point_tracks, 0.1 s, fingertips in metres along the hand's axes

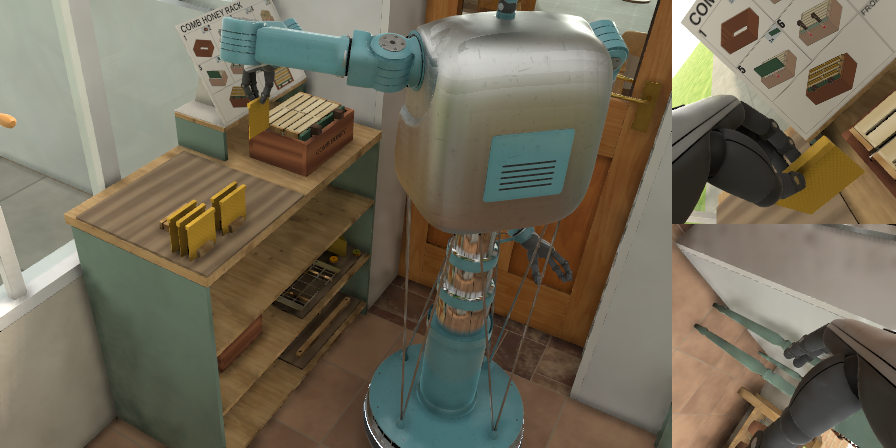R 601 154 1894, 24 90 -35, 84 -2 54, 96, tips 15 -12 123, 21 106 124, 4 106 125. L -207 -337 1817, -8 83 56, 86 34 -39, 7, tips 15 -36 124, 24 -57 125, 6 -57 125. Base. Camera 1822, 3 -81 -58
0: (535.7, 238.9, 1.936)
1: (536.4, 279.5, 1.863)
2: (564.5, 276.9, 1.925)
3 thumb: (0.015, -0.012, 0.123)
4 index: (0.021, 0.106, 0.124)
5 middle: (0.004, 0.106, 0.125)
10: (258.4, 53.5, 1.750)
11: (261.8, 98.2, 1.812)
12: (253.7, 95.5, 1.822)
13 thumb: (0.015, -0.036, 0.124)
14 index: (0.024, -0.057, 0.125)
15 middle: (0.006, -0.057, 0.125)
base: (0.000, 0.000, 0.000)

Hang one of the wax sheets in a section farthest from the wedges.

0: (535.8, 238.9, 1.936)
1: (536.4, 279.5, 1.863)
2: (564.5, 276.9, 1.925)
10: (266.6, 42.3, 1.785)
11: (268.6, 86.3, 1.847)
12: (262.6, 84.4, 1.855)
13 thumb: (0.016, -0.046, 0.120)
14 index: (0.023, -0.054, 0.124)
15 middle: (0.006, -0.052, 0.122)
